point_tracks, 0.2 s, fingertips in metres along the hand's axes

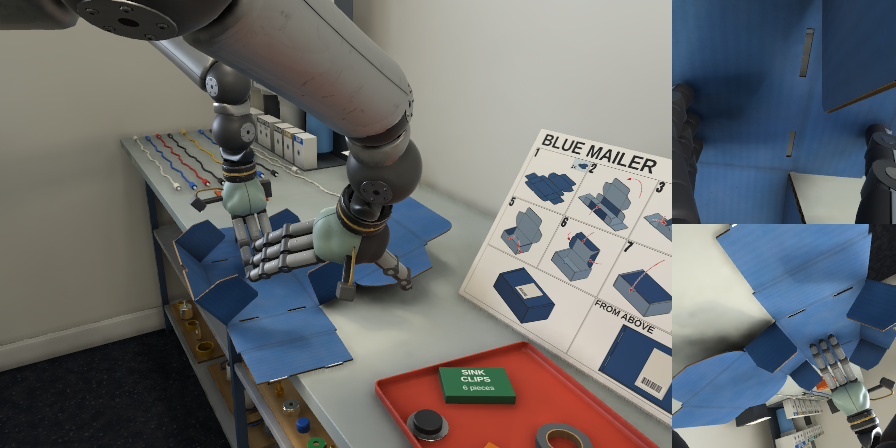R -8 71 741, -24 55 80, -97 -17 -18, 126, tips 0 -102 125, 23 102 129, 0 101 130, -23 101 129. L -164 50 1039, 5 92 40, -42 -34 84, 126, tips 0 75 146, 23 -75 146, 0 -74 147, -23 -75 146. Base. Camera 1265, 0 -92 -39
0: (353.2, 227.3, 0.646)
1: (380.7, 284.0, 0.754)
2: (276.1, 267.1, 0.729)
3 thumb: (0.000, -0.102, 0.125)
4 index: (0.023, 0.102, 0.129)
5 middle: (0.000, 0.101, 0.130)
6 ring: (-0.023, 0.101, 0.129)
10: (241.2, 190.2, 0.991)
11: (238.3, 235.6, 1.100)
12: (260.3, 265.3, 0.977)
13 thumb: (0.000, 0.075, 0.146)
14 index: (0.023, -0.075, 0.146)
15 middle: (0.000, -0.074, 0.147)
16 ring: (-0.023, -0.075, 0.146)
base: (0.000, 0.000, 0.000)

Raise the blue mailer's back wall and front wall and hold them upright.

0: (342.0, 252.9, 0.670)
1: (361.3, 293.2, 0.791)
2: (262.0, 291.5, 0.741)
3 thumb: (0.000, -0.102, 0.126)
4 index: (0.023, 0.103, 0.128)
5 middle: (0.000, 0.102, 0.128)
6 ring: (-0.023, 0.103, 0.128)
10: (240.4, 196.0, 0.998)
11: (238.0, 240.5, 1.104)
12: (258.5, 269.6, 0.990)
13 thumb: (0.000, 0.068, 0.148)
14 index: (0.023, -0.049, 0.153)
15 middle: (0.000, -0.073, 0.147)
16 ring: (-0.023, -0.074, 0.146)
